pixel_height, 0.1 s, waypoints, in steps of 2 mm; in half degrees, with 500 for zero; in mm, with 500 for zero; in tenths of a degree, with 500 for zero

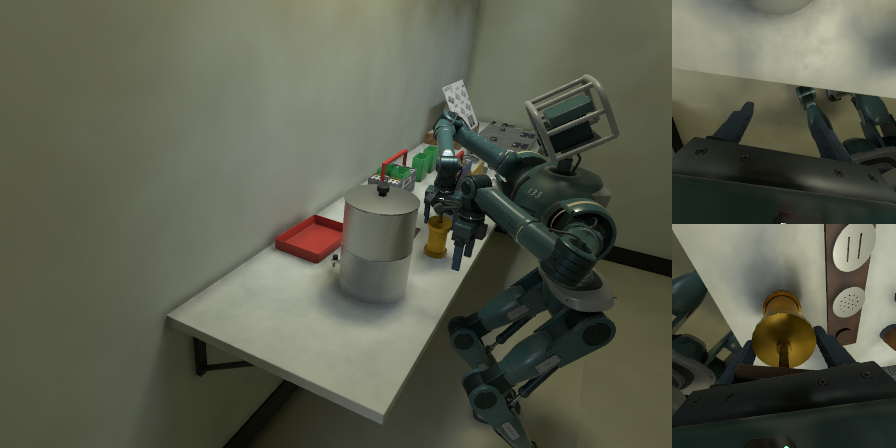R 384 659 1410, 7 99 15, -89 0 46, 80. L 381 627 1118, 1 100 0, 56 0 83, 81. Base. Camera 1574, 3 44 90, 100 -6 0

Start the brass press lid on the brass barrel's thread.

R439223455489500506487 L461258474 B500500500
